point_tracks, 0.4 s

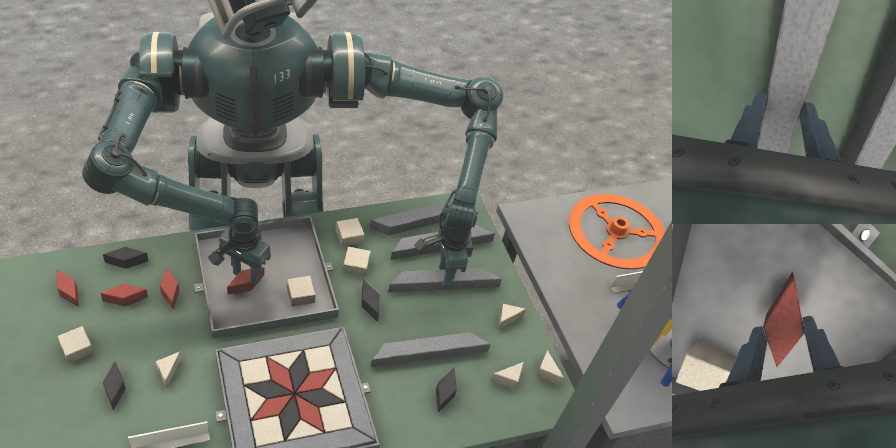R -213 117 1902, -6 65 76, -86 -42 29, 40. L 267 119 1957, -6 66 75, -10 -75 65, 38. Base. Camera 1584, 6 -65 -76
0: (243.6, 240.4, 1.811)
1: (255.4, 278.2, 1.893)
2: (234.4, 267.2, 1.910)
10: (453.2, 240.5, 1.867)
11: (442.7, 262.8, 1.976)
12: (447.2, 281.6, 1.938)
base: (0.000, 0.000, 0.000)

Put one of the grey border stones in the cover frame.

0: (243.7, 242.5, 1.817)
1: (253.5, 279.1, 1.900)
2: (236.6, 270.2, 1.914)
10: (452.7, 240.7, 1.867)
11: (442.7, 264.8, 1.972)
12: (446.3, 279.9, 1.942)
